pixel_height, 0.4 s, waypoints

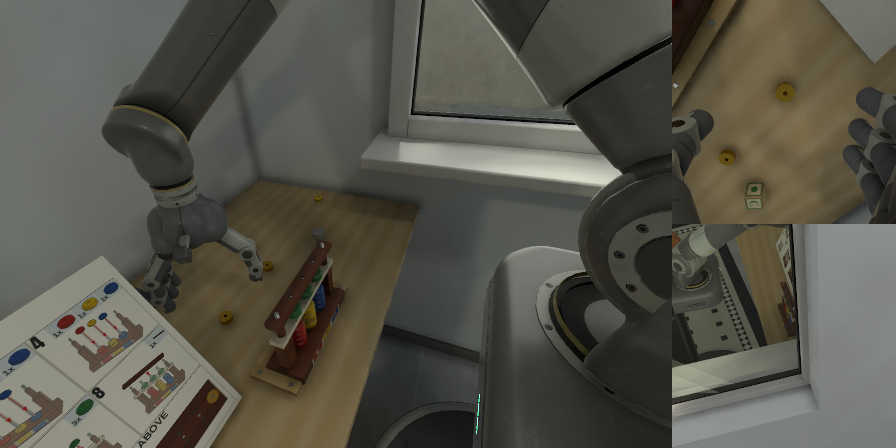R -244 392 381, -1 100 0, -96 -1 -26, 124, tips 0 -77 176, 30 71 178, 0 71 178, -30 72 178. Base. Camera 511, -3 59 81, 100 5 0

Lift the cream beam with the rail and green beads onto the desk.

R233252185499532503471t500512500i500480500m500480500r500481500 B500500500
